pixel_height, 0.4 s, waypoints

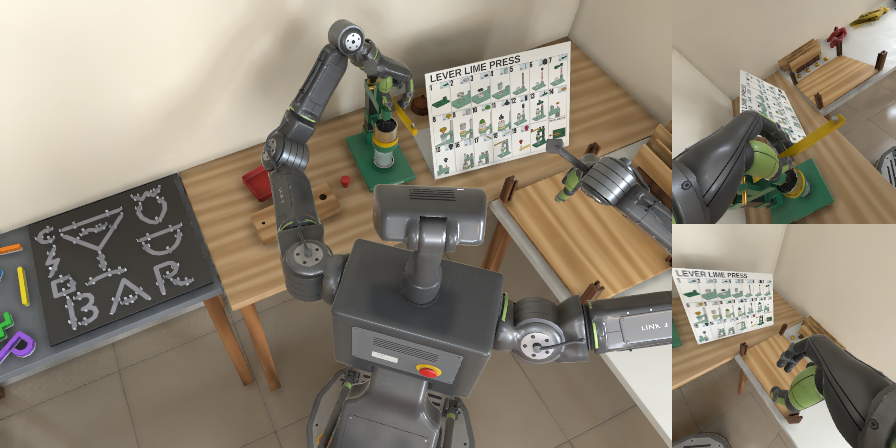R 440 948 713, -20 97 16, 61 -1 79, 30, tips 15 24 124, 24 70 125, 7 69 125, -10 41 66, -22 39 60. L 120 1009 1021, 8 98 -20, -95 2 -31, 7, tips 15 -35 125, 23 -58 125, 6 -57 124, -10 -43 56, -22 -42 51. Base. Camera 1309, -2 83 56, 100 3 0

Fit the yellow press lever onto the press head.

R565188361500500500499t500499500i500500500m500500500r500500500l500500500 L395103300500500500493t501484495i500506497m500508496r500500500l501501501 B500500500
